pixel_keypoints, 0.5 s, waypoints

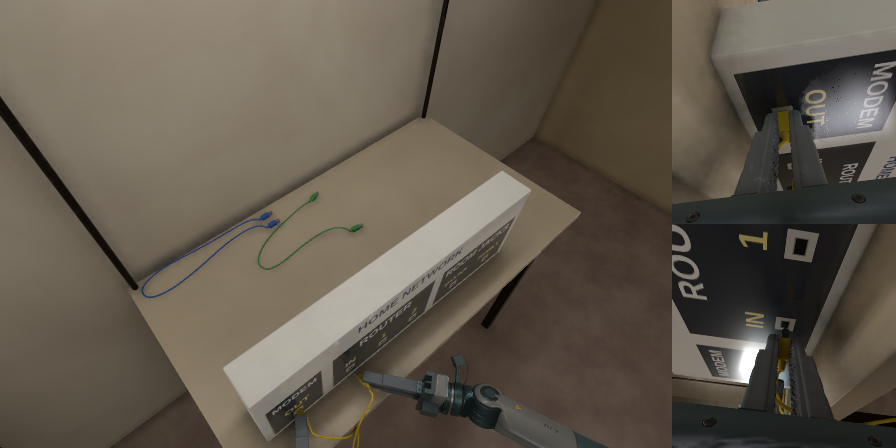R 71 348 936, -97 -17 14, 0 63 78, 12. L -73 418 878, -10 -77 62, 0 -63 -78, 12. Base. Camera 997, 0 -63 -78

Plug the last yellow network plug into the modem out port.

R579742504526721509525727499 L468877499464793504465796494 B499500500
